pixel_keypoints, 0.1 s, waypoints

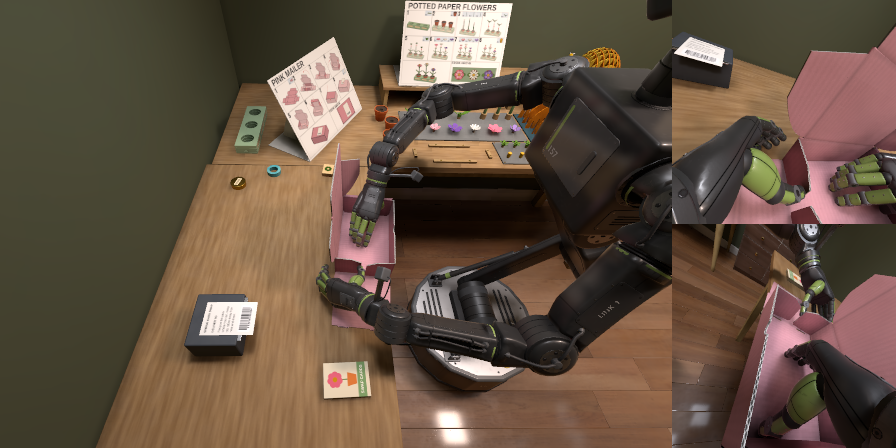R 102 14 947, -4 64 76, -36 70 -61, 96, tips 16 -11 123, 21 106 124, 1 113 124, -12 107 122, -27 102 104. L 16 120 820, 3 -36 93, 100 -2 -4, 72, tips 16 -2 124, 21 -89 125, 4 -89 125, -13 -90 122, -28 -90 109. Base. Camera 1533, 2 -63 -77

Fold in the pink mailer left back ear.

R538469510538491507529529515t499503501i500500500m504492502r500501500l499503498 L501596529519554519487554519t504493501i500500500m500500500r500501500l500498500 B500500500
